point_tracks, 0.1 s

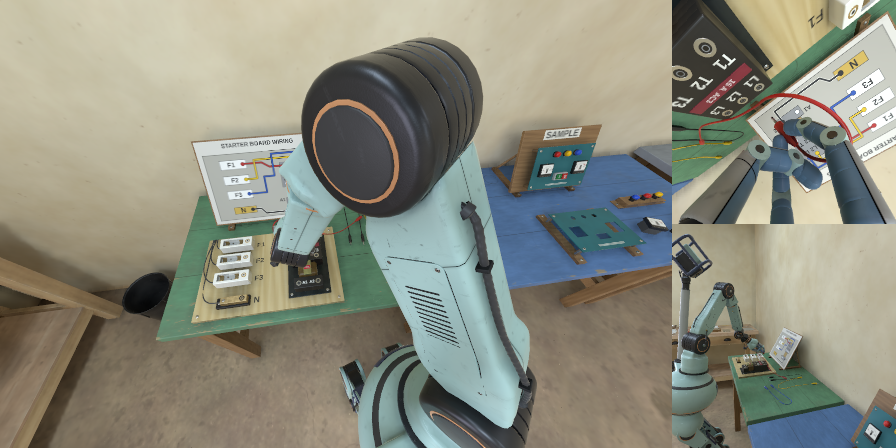R -140 5 710, -19 -18 97, -47 -85 -25, 17, tips 0 28 101, 11 2 145, -10 0 143. Base. Head -20 53. Camera 718, 0 -60 -80
0: (290.8, 232.9, 0.594)
1: (293.9, 229.4, 0.714)
2: (287.9, 219.6, 0.705)
3: (0.000, 0.028, 0.101)
4: (0.011, 0.002, 0.145)
5: (-0.010, 0.000, 0.143)
base: (0.000, 0.000, 0.000)
head: (-0.345, 0.927)

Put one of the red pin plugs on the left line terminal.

0: (289.2, 234.5, 0.599)
1: (292.8, 229.1, 0.719)
2: (290.2, 222.9, 0.714)
4: (-0.004, -0.001, 0.137)
5: (0.002, 0.001, 0.138)
